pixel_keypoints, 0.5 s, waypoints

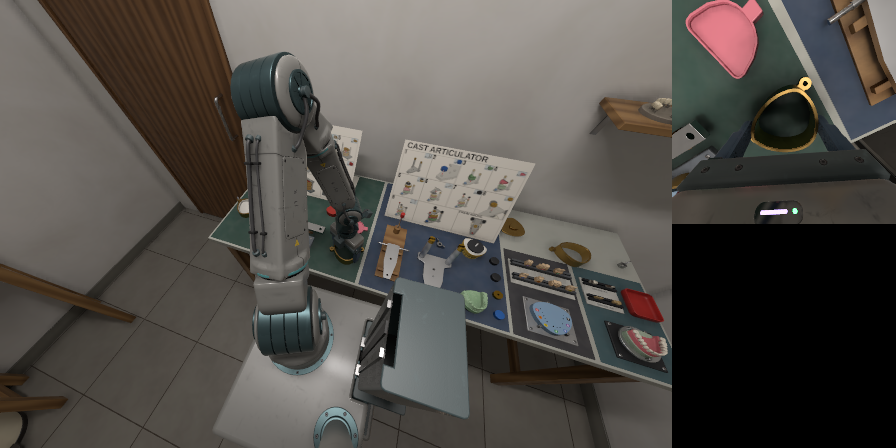R 34 95 807, 0 60 80, 69 58 -43, 90. Base. Head -74 54. Camera 733, 0 -59 -80

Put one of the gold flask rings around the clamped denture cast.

R509500470498518471518543475 B500500500
